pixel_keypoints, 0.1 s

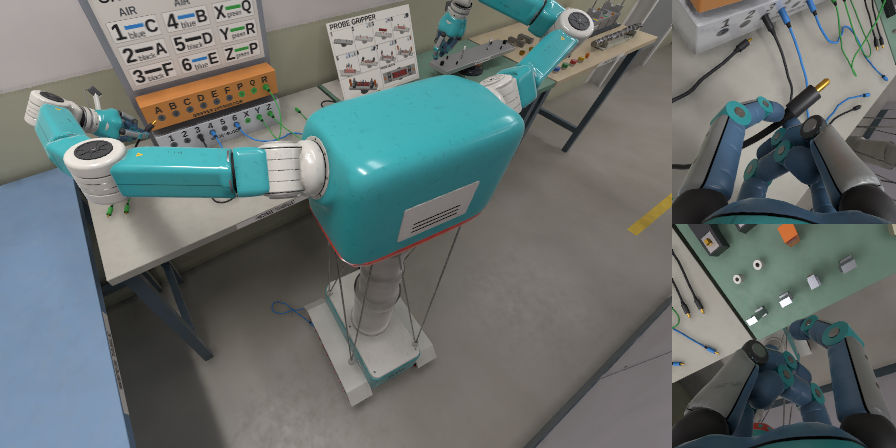R 341 -559 1065, -16 50 85, 71 66 -25, 0, tips 0 18 96, 15 0 123, 0 -16 68, -15 0 123. L -537 -253 899, 44 -4 90, 41 -88 -24, 0, tips 0 -18 96, 9 0 121, 0 16 68, -8 0 121. Base. Camera 1597, 1 -62 -78

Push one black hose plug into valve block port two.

R619190500t500506489i500500500m500500508r500500500 L241333442294338447293349449t500494489i486500491m500500508r512500493 B500500500
